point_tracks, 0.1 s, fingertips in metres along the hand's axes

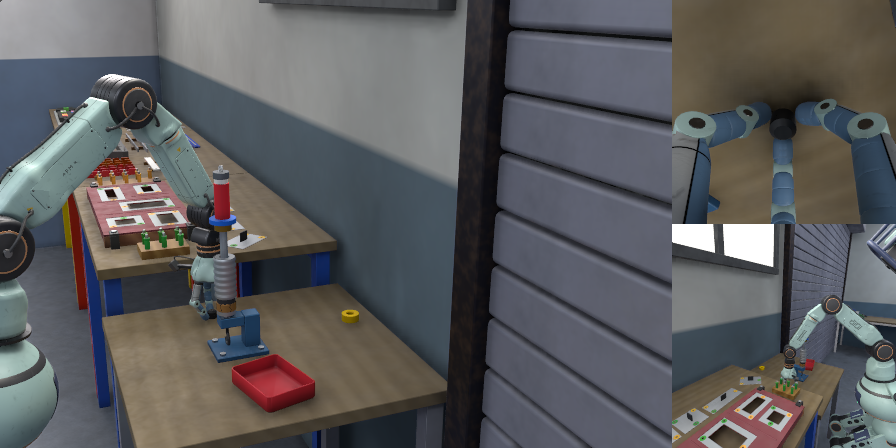R -300 214 1832, -1 96 29, 63 -22 74, 25, tips 0 -21 145, 17 10 145, -19 9 145. Base. Camera 753, 0 -96 -29
0: (209.1, 264.7, 1.797)
1: (204.2, 314.1, 1.815)
2: (218.1, 308.4, 1.848)
3 thumb: (0.000, -0.021, 0.145)
4 index: (0.017, 0.010, 0.145)
5 middle: (-0.019, 0.009, 0.145)
base: (0.000, 0.000, 0.000)

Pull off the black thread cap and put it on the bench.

0: (209.1, 264.3, 1.796)
1: (203.6, 314.0, 1.813)
2: (218.7, 307.8, 1.849)
3 thumb: (0.000, -0.023, 0.146)
4 index: (0.019, 0.011, 0.145)
5 middle: (-0.021, 0.010, 0.145)
